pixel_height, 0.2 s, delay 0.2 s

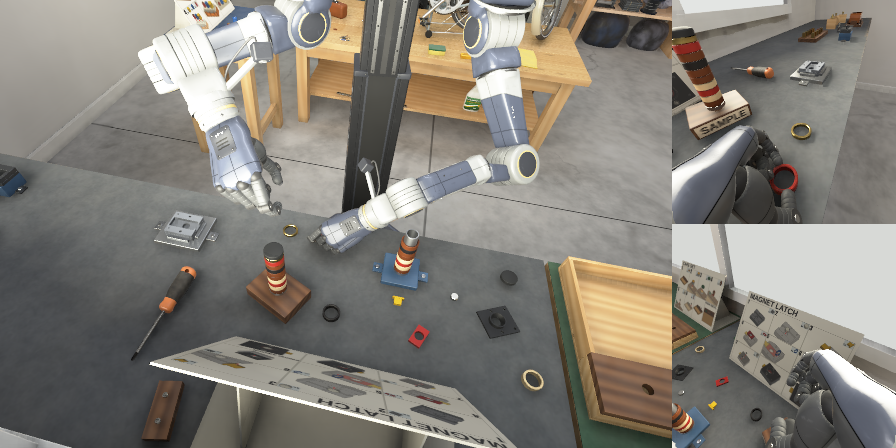R -67 420 413, 51 86 5, 9 0 -100, 26, tips 16 19 107, 16 75 108, 6 43 74, -10 41 66, -21 39 59. L 8 700 570, -28 86 44, 84 -1 54, 19, tips 17 -23 107, 17 -70 108, 6 -44 74, -10 -40 66, -21 -39 60. Base. Camera 703, 4 76 65, 100 -5 0

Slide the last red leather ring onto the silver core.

R280196283500500500501t500500500i500500500m500500500r500500500l500500500 L325233002500500500496t500498499i500505498m500500497r500500497l501500497 B500500500
